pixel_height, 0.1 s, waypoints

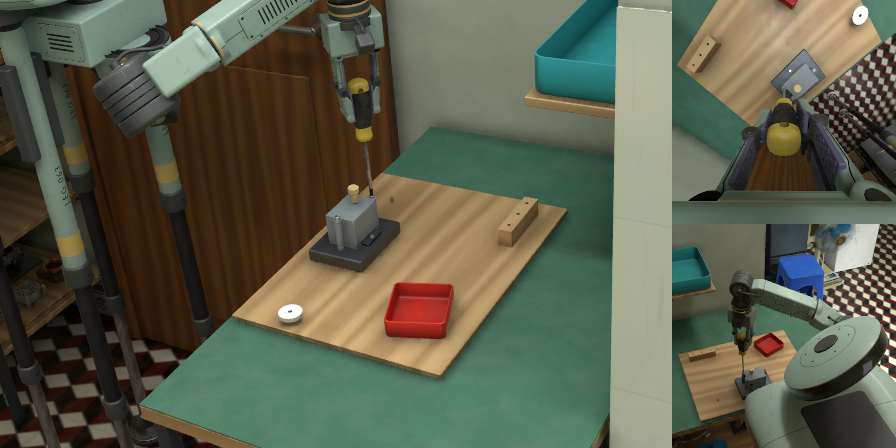R -48 751 1579, 0 100 -1, -97 0 -26, 31. Base. Camera 1008, -6 52 85, 99 11 0

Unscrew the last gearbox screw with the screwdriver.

R359105255500386501469 B500500500
